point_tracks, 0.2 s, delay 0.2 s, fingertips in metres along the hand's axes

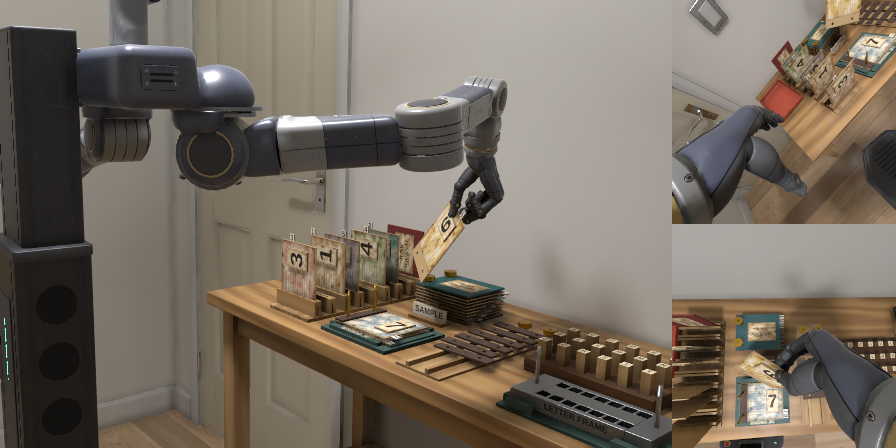R 228 -19 1394, -58 74 36, 82 49 31, 0, tips 16 42 123, 25 54 125, 9 54 125, -9 35 66, -21 41 52. L -269 -103 1592, -11 99 10, -92 -7 -39, 96, tips 15 12 123, 21 -106 124, 4 -106 125, -13 -107 122, -28 -104 102. Base. Camera 443, 2 -98 -18
0: (497.0, 164.6, 1.352)
1: (451.5, 210.5, 1.391)
2: (459.6, 215.7, 1.397)
3 thumb: (0.016, 0.042, 0.123)
4 index: (0.025, 0.054, 0.125)
5 middle: (0.009, 0.054, 0.125)
6 ring: (-0.009, 0.035, 0.066)
7 little: (-0.021, 0.041, 0.052)
10: (215.6, 119.8, 1.579)
11: (183.3, 173.0, 1.569)
12: (236.3, 177.9, 1.614)
13 thumb: (0.015, 0.012, 0.123)
14 index: (0.021, -0.106, 0.124)
15 middle: (0.004, -0.106, 0.125)
16 ring: (-0.013, -0.107, 0.122)
17 little: (-0.028, -0.104, 0.102)
base: (0.000, 0.000, 0.000)

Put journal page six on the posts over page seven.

0: (481.3, 187.7, 1.284)
1: (423.3, 213.8, 1.345)
2: (429.6, 222.6, 1.348)
3 thumb: (0.019, 0.065, 0.111)
4 index: (0.020, 0.040, 0.118)
5 middle: (0.005, 0.039, 0.116)
10: (215.8, 119.7, 1.580)
11: (183.4, 172.8, 1.570)
12: (236.4, 177.8, 1.615)
